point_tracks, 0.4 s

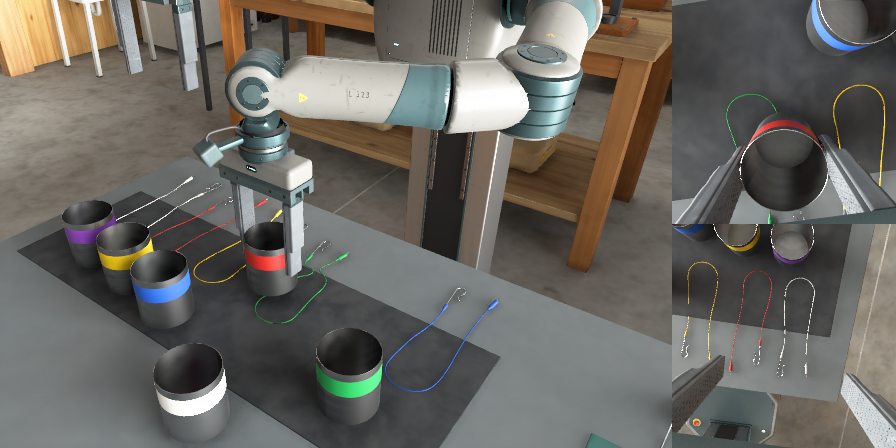R -286 -246 944, 0 84 54, -81 -32 50, 128. L -95 45 843, 0 84 54, -80 -33 50, 75. Camera 555, 0 -84 -54
0: (147.4, -5.3, 0.879)
1: (191.0, 81.3, 0.907)
2: (131.5, 63.7, 0.981)
10: (264.7, 181.9, 0.778)
11: (246.1, 242.9, 0.867)
12: (294.8, 265.8, 0.820)

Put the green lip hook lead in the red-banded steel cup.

0: (147.4, -5.3, 0.879)
1: (190.9, 81.3, 0.907)
2: (131.4, 63.7, 0.981)
10: (238.4, 176.1, 0.778)
11: (224.4, 238.7, 0.864)
12: (267.8, 259.4, 0.821)
